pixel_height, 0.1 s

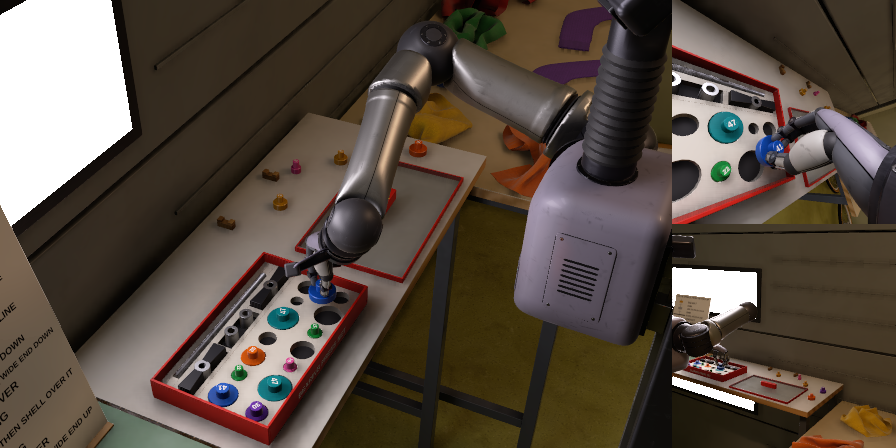R -18 845 947, 0 100 0, -33 0 95, 13, tips 13 26 105, 20 50 105, 5 52 105, -8 35 49. Base. Camera 914, 0 61 79, 100 0 0

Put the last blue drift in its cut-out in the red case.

R326298052500501499488t501507498i499497499m500497499r500500500 B500500500
